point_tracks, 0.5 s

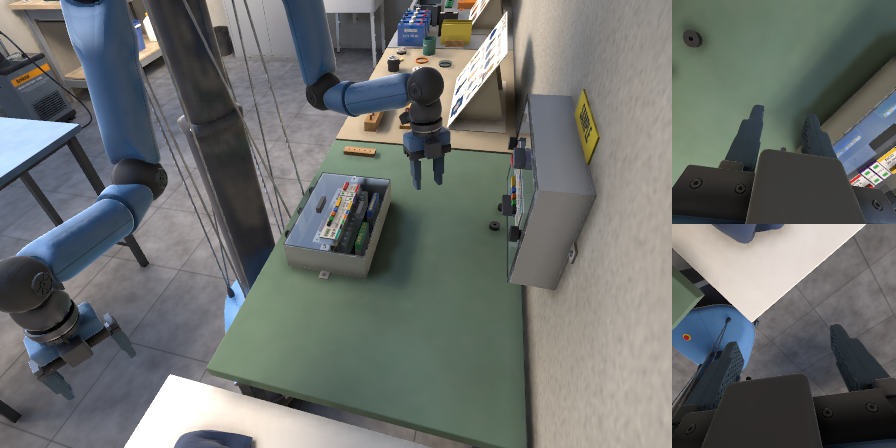R -402 244 688, 9 74 67, -73 51 -47, 94. L 217 -103 966, 15 82 56, -97 23 -8, 42. Base. Camera 738, -8 -74 -67
0: (59.3, 327.2, 0.607)
1: (129.9, 345.7, 0.714)
2: (62.6, 390.9, 0.661)
10: (425.4, 132.1, 0.899)
11: (413.9, 182.5, 0.963)
12: (438.9, 176.7, 0.968)
base: (0.000, 0.000, 0.000)

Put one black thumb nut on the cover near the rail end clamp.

0: (59.6, 327.2, 0.607)
1: (130.1, 345.7, 0.714)
2: (62.7, 391.0, 0.661)
10: (480.9, 139.8, 0.909)
11: (470.9, 191.9, 0.960)
12: (491.4, 183.1, 0.978)
